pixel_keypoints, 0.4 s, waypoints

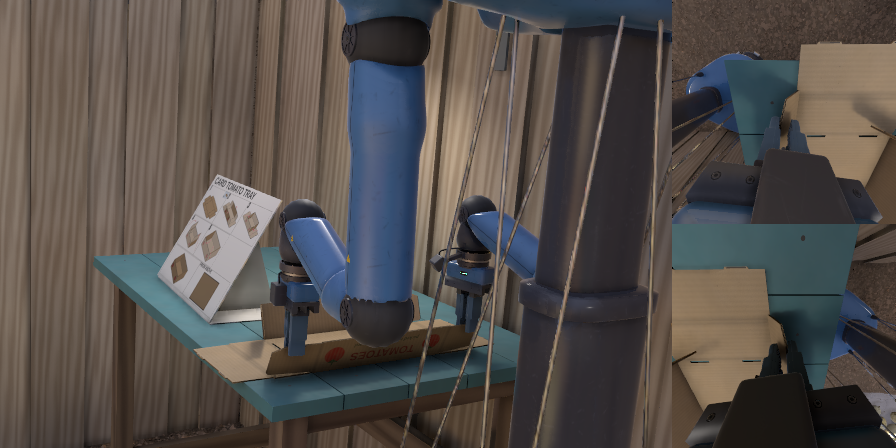R 262 201 1630, -6 98 17, 66 17 -73, 13. L -73 214 1426, -7 98 17, -35 -19 92, 15. Base. Camera 527, 7 -98 -17

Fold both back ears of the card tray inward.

R624555510615640506624643515 L458573516454669512454673520 B500500500
